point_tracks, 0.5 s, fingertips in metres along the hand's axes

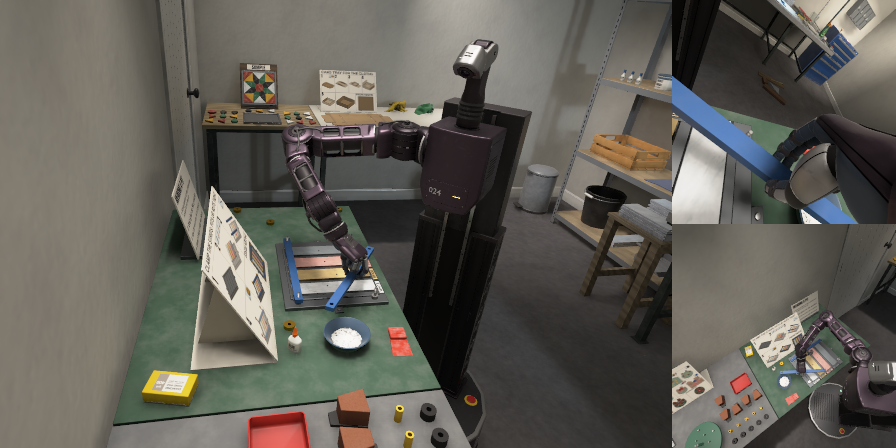R 46 132 1191, -7 89 46, 92 23 -31, 17, tips 12 23 104, 20 53 106, 6 53 105, -9 36 47, -18 35 43. Base. Camera 765, 7 -88 -46
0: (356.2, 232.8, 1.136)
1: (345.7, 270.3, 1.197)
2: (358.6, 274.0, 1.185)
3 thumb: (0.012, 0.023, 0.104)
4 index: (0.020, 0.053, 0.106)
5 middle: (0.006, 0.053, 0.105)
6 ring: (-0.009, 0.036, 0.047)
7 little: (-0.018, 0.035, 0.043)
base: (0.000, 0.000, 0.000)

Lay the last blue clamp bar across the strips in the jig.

0: (364.0, 214.6, 1.241)
1: (356.2, 251.1, 1.296)
2: (363.8, 251.6, 1.297)
3 thumb: (0.015, 0.042, 0.098)
4 index: (0.018, 0.042, 0.102)
5 middle: (0.005, 0.045, 0.102)
6 ring: (-0.009, 0.035, 0.047)
7 little: (-0.018, 0.035, 0.044)
